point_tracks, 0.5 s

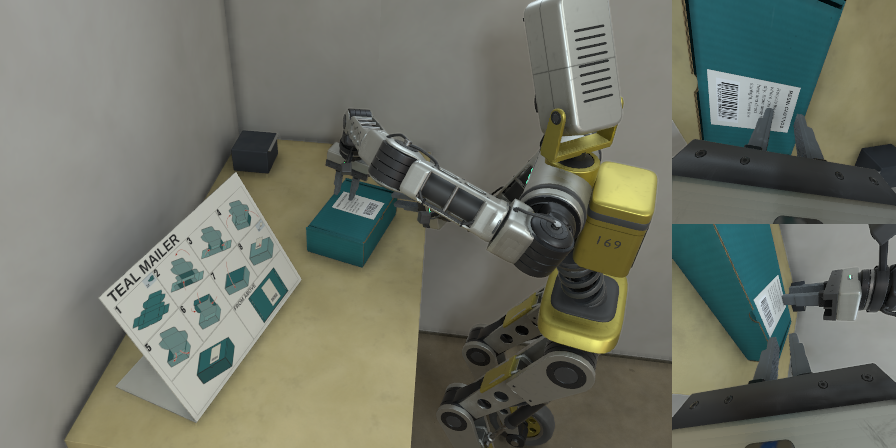R 154 -61 1440, -73 -15 67, -27 -83 -48, 16. L 22 -81 1494, -14 74 66, -90 -38 23, 30. Base. Camera 960, 0 -79 -62
0: (439.2, 204.3, 1.360)
1: (399.4, 204.4, 1.448)
2: (396.1, 191.9, 1.431)
10: (351.2, 152.6, 1.415)
11: (335.0, 187.5, 1.500)
12: (352.7, 194.6, 1.488)
base: (0.000, 0.000, 0.000)

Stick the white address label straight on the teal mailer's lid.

0: (439.1, 204.1, 1.359)
1: (399.3, 204.1, 1.448)
2: (396.1, 191.6, 1.431)
10: (357.5, 160.9, 1.420)
11: (341.1, 195.4, 1.505)
12: (358.7, 202.5, 1.493)
